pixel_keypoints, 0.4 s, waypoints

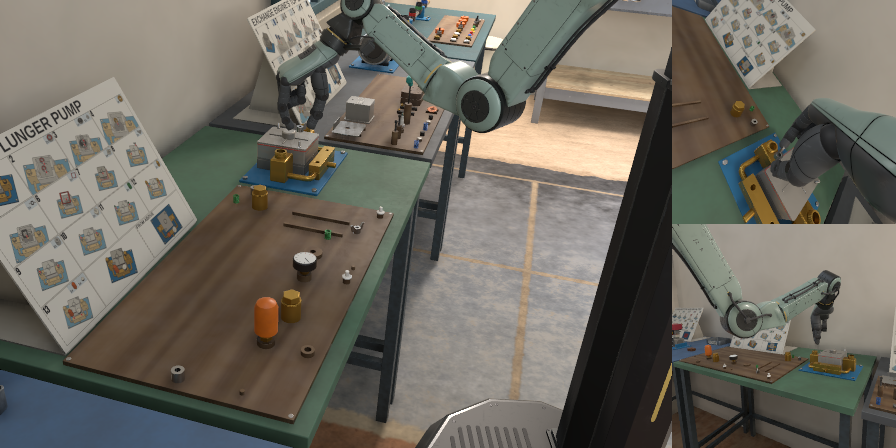R -75 -214 1467, -5 88 47, -97 7 -23, 13, tips 20 33 148, 20 78 150, 9 54 76, -13 51 67. Base. Camera 1458, 6 -88 -48

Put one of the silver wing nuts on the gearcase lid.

R465273518468355517459356519t501511498i501490498m500500500r500500500 B500500500
